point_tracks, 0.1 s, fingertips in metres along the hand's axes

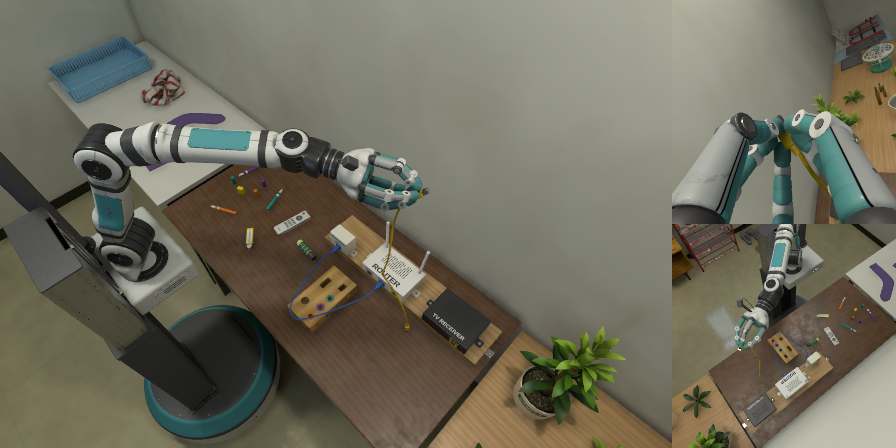R 149 -65 781, 93 33 -14, -8 57 82, 13, tips 0 -14 147, 14 -7 147, 13 7 146, -10 11 146, -14 -5 147. Base. Camera 2049, -5 -60 -80
0: (353.5, 170.3, 0.799)
1: (413.4, 184.2, 0.768)
2: (409.4, 195.1, 0.795)
3 thumb: (0.000, -0.014, 0.147)
4 index: (0.014, -0.007, 0.147)
5 middle: (0.013, 0.007, 0.146)
6 ring: (-0.010, 0.011, 0.146)
7 little: (-0.014, -0.005, 0.147)
base: (0.000, 0.000, 0.000)

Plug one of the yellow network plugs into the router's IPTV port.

0: (354.8, 196.5, 0.810)
1: (414.5, 210.7, 0.782)
2: (408.3, 223.2, 0.817)
4 index: (0.014, -0.004, 0.146)
5 middle: (-0.023, 0.008, 0.130)
6 ring: (0.027, 0.001, 0.122)
